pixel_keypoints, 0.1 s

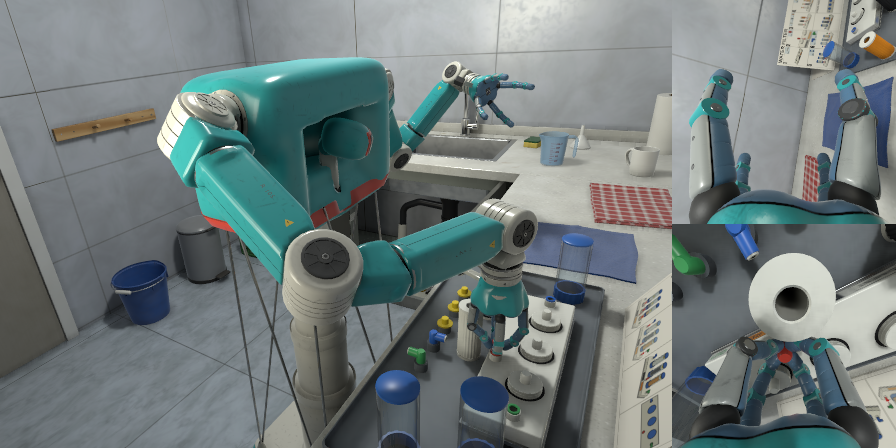R 266 197 730, 9 91 40, 96 2 -28, 9, tips 0 -10 121, 11 0 122, 0 12 122, -11 0 122. L 446 -318 1144, 41 54 -73, -84 54 -6, 126, tips 0 73 123, 73 0 123, 0 -73 123, -73 0 123. Base. Camera 566, -7 -91 -40

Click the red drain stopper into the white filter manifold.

R662586502651676501664679504t500526479i463502465m500463466r537500465 L641295499647338499693294499 B500500500
